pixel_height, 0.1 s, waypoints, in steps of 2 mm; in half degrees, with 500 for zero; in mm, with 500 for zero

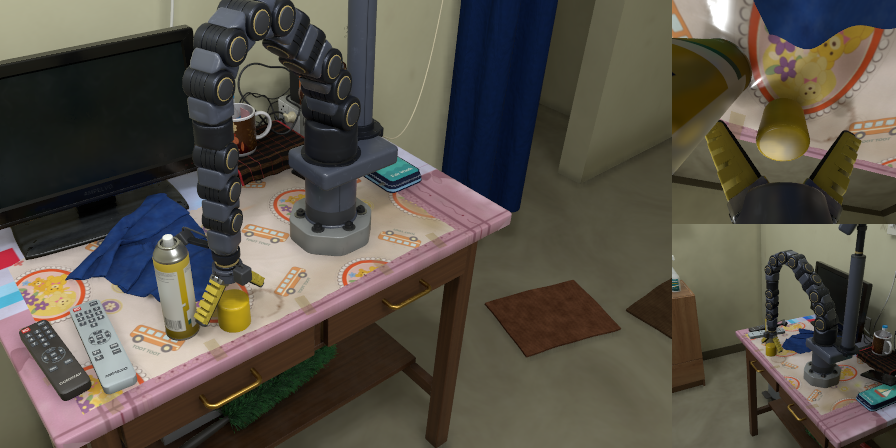R -172 791 885, 0 100 -1, 63 1 78, 88. Camera 1588, 0 58 82, 100 -1 0

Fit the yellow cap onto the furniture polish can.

R231303398500500500435
